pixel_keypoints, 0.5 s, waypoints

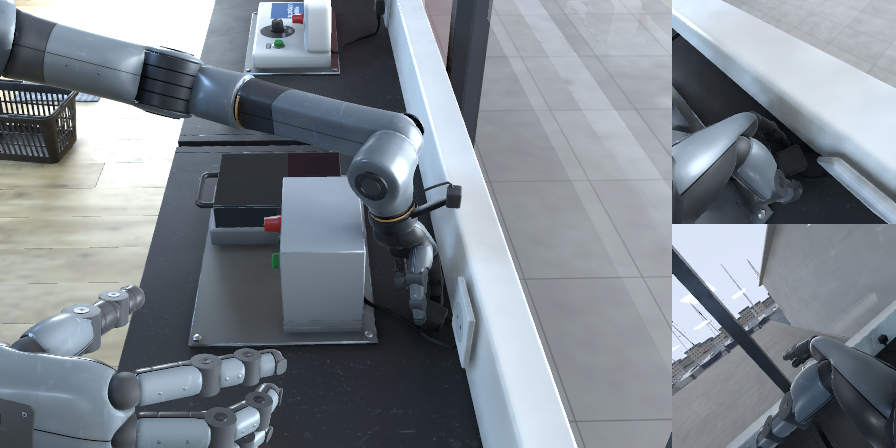R -90 71 472, 58 -20 79, 79 36 -50, 96, tips 17 -13 122, 29 106 123, 6 107 125, -18 107 121. L 122 118 1065, 9 100 3, -31 5 -95, 31, tips 17 -14 124, 26 -79 125, 6 -44 75, -13 -40 67. Camera 758, 1 -81 -59

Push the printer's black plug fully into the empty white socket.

R176786500 L579499501584632503590624499t500495500i500503501m500500500r500500500
